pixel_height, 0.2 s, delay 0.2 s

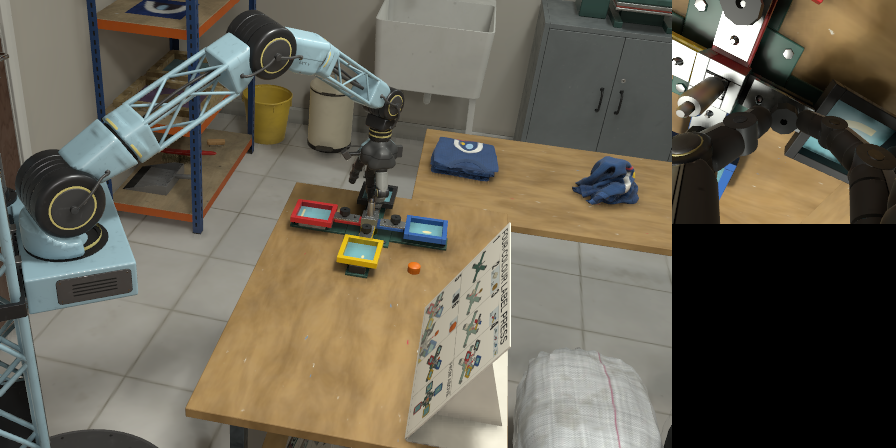R 174 1046 1868, 1 100 -4, -25 4 97, 21, tips 0 -23 175, 30 113 166, 0 21 177, -30 112 168. Base. Camera 1117, 4 52 85, 100 -7 0

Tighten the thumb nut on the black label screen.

R373197072500590499485t500519493i500487508m500474489r500491505 B500500500
